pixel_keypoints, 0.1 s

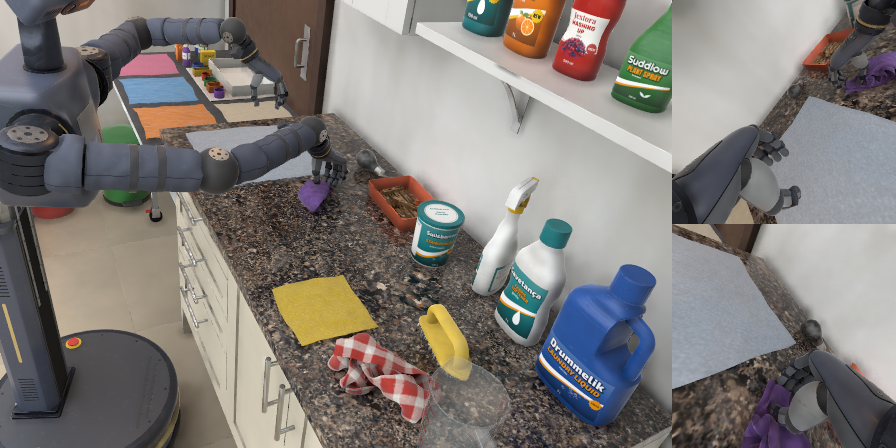R -37 -115 1519, -12 82 56, 55 -41 72, 28, tips 15 25 124, 21 68 125, 4 69 125, -13 69 122, -27 71 109. L -204 -358 1623, -12 82 56, -99 -7 -12, 45, tips 15 -17 124, 21 -76 125, 4 -77 125, -13 -77 122, -28 -78 109. Base. Camera 1509, 12 -82 -56

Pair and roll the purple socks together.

R491382502480445499492434503t500500500i500500500m500501500r500500500l500500500 L433260500421317500441320500t500500500i500499500m500500500r500500500l500501500 B500500500
